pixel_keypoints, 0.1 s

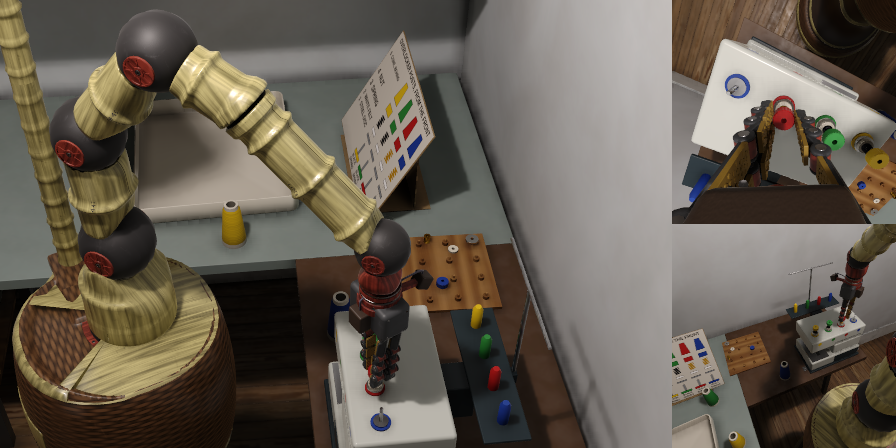R 65 232 1571, -1 72 70, -56 -58 59, 24. Base. Camera 1521, 0 -73 -69

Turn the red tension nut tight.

R541638500540723499537696501
